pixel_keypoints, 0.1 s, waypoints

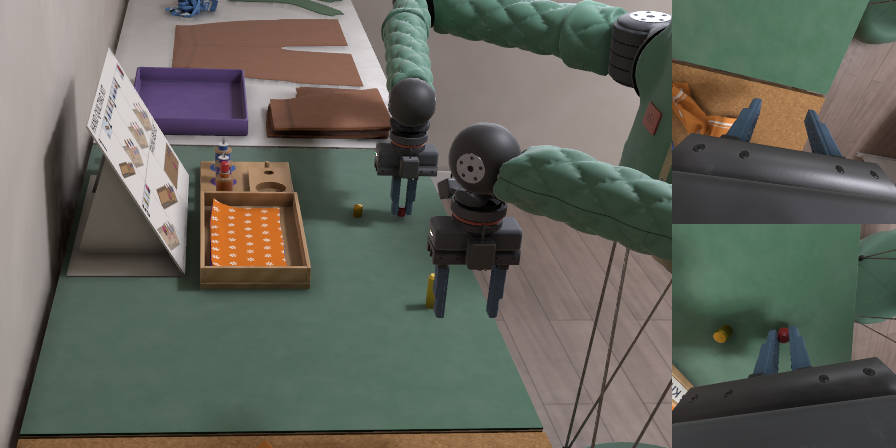R 123 -31 2104, -6 90 43, 99 1 12, 15. L 169 107 1456, -6 90 43, 99 1 12, 59. Camera 891, 6 -90 -43

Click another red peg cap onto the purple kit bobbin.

R572347490561437490571438489 L639497501657621500598621500
